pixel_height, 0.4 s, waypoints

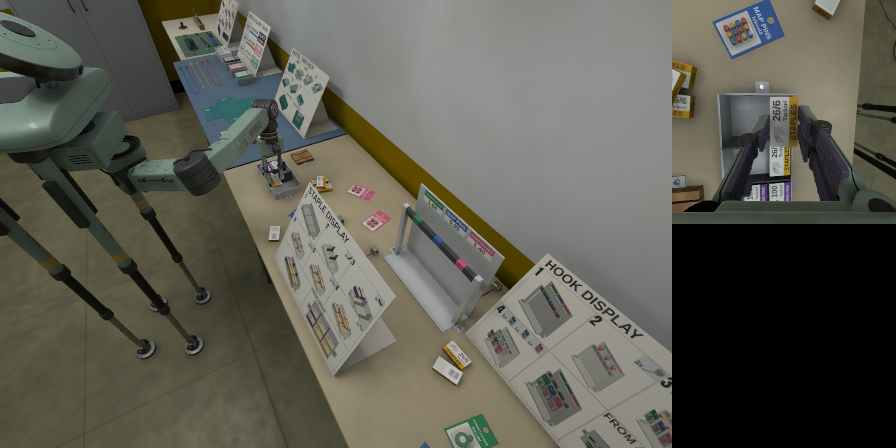R -247 765 970, 1 96 -27, -88 -12 -46, 35. Base. Camera 847, -1 73 68, 100 2 0

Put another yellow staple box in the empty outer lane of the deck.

R275183045500500500465 B500500500
